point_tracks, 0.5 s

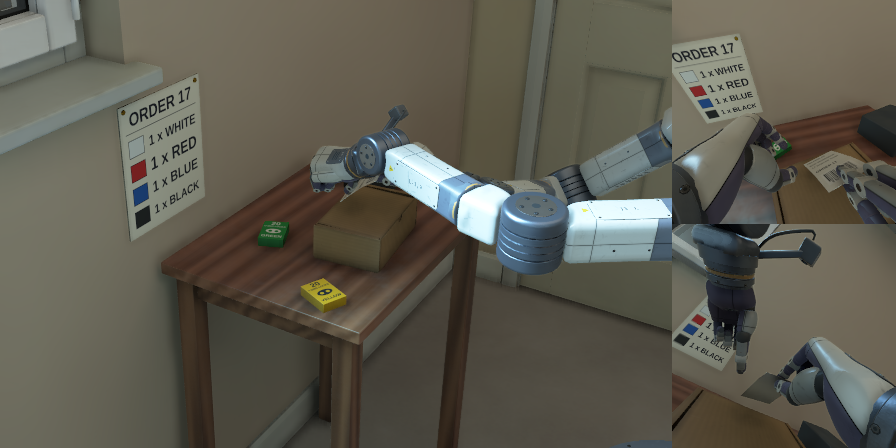R 82 -96 1791, -83 20 52, -35 -91 -21, 0, tips 15 41 124, 17 50 125, 6 45 63, -10 43 56, -22 42 51. L 2 -76 1763, 4 49 87, 89 37 -25, 17, tips 14 -24 124, 15 -69 125, 7 -44 75, -10 -40 67, -22 -39 60. Base. Camera 927, 2 -88 -48
0: (433.1, 158.8, 1.728)
1: (379.5, 178.0, 1.793)
2: (376.0, 168.4, 1.789)
3: (0.015, 0.041, 0.124)
4: (0.017, 0.050, 0.125)
5: (0.006, 0.045, 0.063)
6: (-0.010, 0.043, 0.056)
7: (-0.022, 0.042, 0.051)
10: (333.3, 147.1, 1.659)
11: (344.8, 186.3, 1.758)
12: (327.4, 179.3, 1.768)
13: (0.014, -0.024, 0.124)
14: (0.015, -0.069, 0.125)
15: (0.007, -0.044, 0.075)
16: (-0.010, -0.040, 0.067)
17: (-0.022, -0.039, 0.060)
base: (0.000, 0.000, 0.000)

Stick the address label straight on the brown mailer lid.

0: (433.2, 174.2, 1.738)
1: (380.5, 192.1, 1.805)
2: (377.4, 182.0, 1.803)
3: (0.017, 0.060, 0.115)
4: (0.021, 0.030, 0.116)
6: (-0.010, 0.044, 0.056)
10: (336.7, 147.7, 1.702)
11: (347.9, 186.4, 1.801)
12: (330.6, 179.5, 1.810)
13: (0.015, -0.024, 0.124)
17: (-0.021, -0.039, 0.060)
